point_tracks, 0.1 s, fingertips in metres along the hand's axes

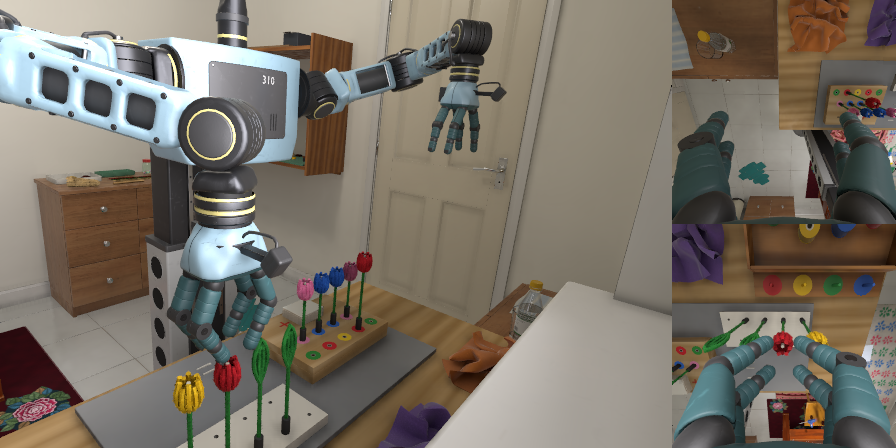R -121 125 452, -6 96 27, -64 17 -75, 20, tips 19 -18 131, 19 18 131, -19 18 131, -19 -18 131. L 260 -171 905, -7 96 27, -65 16 -74, 112, tips 19 66 131, 19 -66 131, -19 -66 131, -19 66 131. Base. Camera 465, 7 -96 -27
0: (224.4, 232.5, 0.420)
1: (240.0, 330.1, 0.467)
2: (209.5, 343.7, 0.437)
3 thumb: (0.019, -0.018, 0.131)
4 index: (0.019, 0.018, 0.131)
5 middle: (-0.019, 0.018, 0.131)
6 ring: (-0.019, -0.018, 0.131)
10: (461.3, 88.1, 0.872)
11: (439.2, 145.9, 0.856)
12: (465.4, 144.6, 0.954)
13 thumb: (0.019, 0.066, 0.131)
14 index: (0.019, -0.066, 0.131)
15 middle: (-0.019, -0.066, 0.131)
16 ring: (-0.019, 0.066, 0.131)
base: (0.000, 0.000, 0.000)

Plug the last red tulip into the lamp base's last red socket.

0: (224.4, 237.4, 0.422)
1: (239.8, 334.1, 0.469)
2: (209.6, 347.8, 0.439)
10: (461.2, 88.1, 0.872)
11: (439.1, 145.9, 0.856)
12: (465.3, 144.6, 0.954)
